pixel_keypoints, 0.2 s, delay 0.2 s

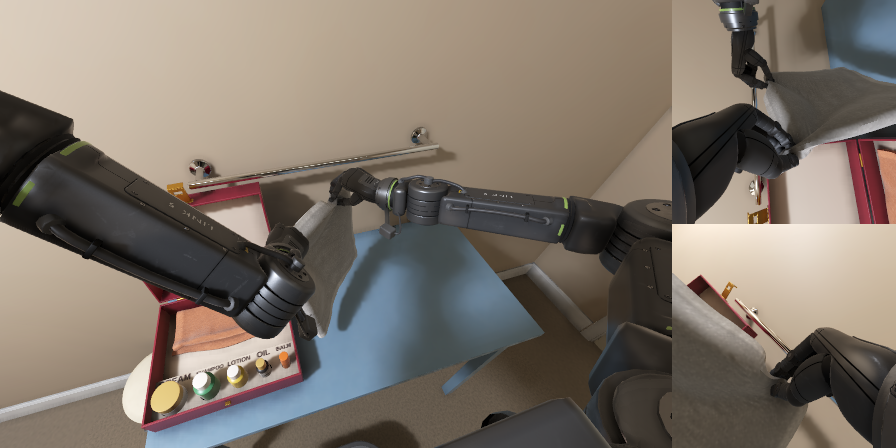R -2 -58 599, -54 27 80, -64 -74 -19, 3, tips 10 27 105, 20 41 105, 6 44 108, -9 36 47, -18 35 43. L -104 60 480, -54 25 80, -50 67 -55, 0, tips 14 -31 104, 20 -45 105, 5 -44 104, -8 -36 47, -18 -35 43. Base. Camera 719, 0 -70 -72

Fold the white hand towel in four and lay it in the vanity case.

R512430423484456448480446450t506527489i496486494m498484491r500499500l500499500 L422540473396529488403520478t501483494i498509496m499507496r500501500l500500500 B500500500
